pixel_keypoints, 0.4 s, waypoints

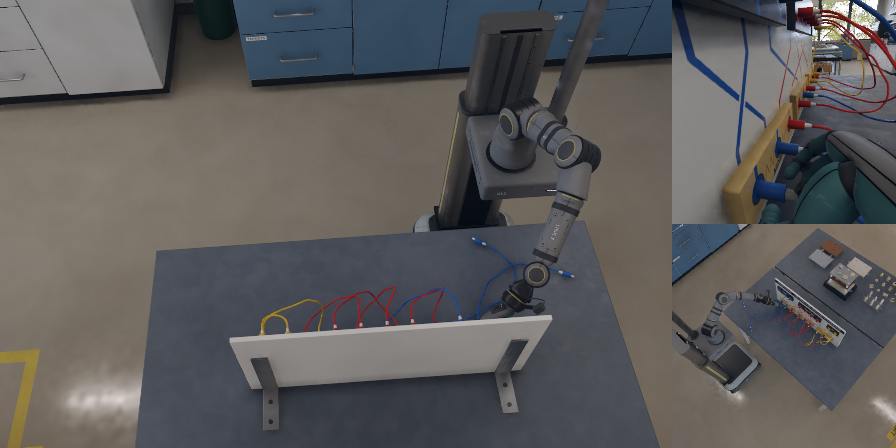R 393 312 1572, 0 98 17, -100 -1 5, 17, tips 15 19 91, 14 60 91, 5 36 62. Base. Camera 1574, -3 -54 -84

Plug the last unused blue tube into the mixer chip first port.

R654604497658672497647671497t499501499i500499500m500501504 B500500500
